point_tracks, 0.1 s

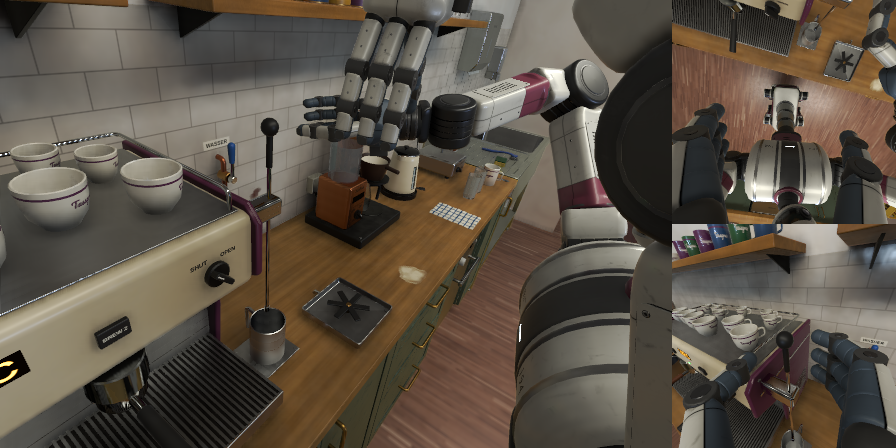R -43 -171 622, -100 -1 7, 7 -52 85, 62, tips 0 -41 145, 23 39 147, 0 39 146, -23 39 147. L 60 -121 399, -11 85 52, 43 -43 79, 126, tips 0 76 145, 23 -74 147, 0 -74 147, -23 -74 147. Camera 774, 11 -85 -52
0: (381.2, 121.2, 0.613)
1: (306.5, 129.2, 0.587)
2: (312.8, 115.4, 0.657)
3: (0.000, -0.041, 0.145)
4: (0.023, 0.039, 0.147)
5: (0.000, 0.039, 0.146)
6: (-0.023, 0.039, 0.147)
10: (415.3, -20.0, 0.336)
11: (408.5, 100.4, 0.457)
12: (366.1, 126.7, 0.341)
13: (0.000, 0.076, 0.145)
14: (0.023, -0.074, 0.147)
15: (0.000, -0.074, 0.147)
16: (-0.023, -0.074, 0.147)

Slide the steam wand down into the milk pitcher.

0: (366.4, 121.7, 0.616)
1: (291.9, 128.9, 0.593)
2: (299.0, 116.5, 0.656)
3: (0.000, -0.036, 0.145)
4: (0.023, 0.034, 0.147)
5: (0.000, 0.034, 0.146)
6: (-0.023, 0.034, 0.147)
10: (413.9, -19.7, 0.337)
11: (407.7, 100.5, 0.457)
12: (364.9, 126.7, 0.341)
